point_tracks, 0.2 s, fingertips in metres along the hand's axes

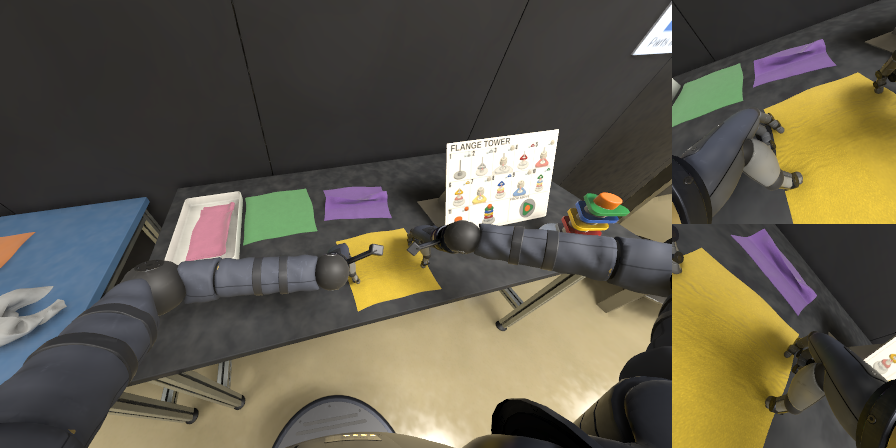R 251 91 699, 8 68 73, -25 -70 67, 47, tips 15 4 124, 15 89 126, 6 44 74, -10 40 66, -22 39 59. L 48 130 663, 37 58 73, 25 69 -68, 47, tips 15 -4 124, 15 -89 125, 6 -44 74, -10 -40 66, -21 -39 60. Base. Head -8 46. Camera 581, 0 -70 -72
0: (423.5, 226.5, 0.611)
1: (420.8, 260.8, 0.677)
2: (410.3, 243.8, 0.722)
3 thumb: (0.015, 0.004, 0.124)
4 index: (0.015, 0.089, 0.126)
5 middle: (0.006, 0.044, 0.074)
6 ring: (-0.010, 0.040, 0.066)
7 little: (-0.022, 0.039, 0.059)
10: (336.8, 246.4, 0.576)
11: (354.9, 276.5, 0.641)
12: (348.1, 257.8, 0.686)
13 thumb: (0.015, -0.004, 0.124)
14 index: (0.015, -0.089, 0.125)
15 middle: (0.006, -0.044, 0.074)
16 ring: (-0.010, -0.040, 0.066)
17 little: (-0.021, -0.039, 0.060)
base: (0.000, 0.000, 0.000)
head: (-0.141, 0.802)

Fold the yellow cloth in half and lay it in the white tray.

0: (423.1, 227.3, 0.614)
1: (420.5, 261.4, 0.679)
2: (410.1, 244.5, 0.724)
7 little: (-0.021, 0.039, 0.059)
10: (336.9, 247.8, 0.579)
11: (354.9, 277.6, 0.644)
12: (348.0, 259.0, 0.689)
13 thumb: (0.015, -0.005, 0.125)
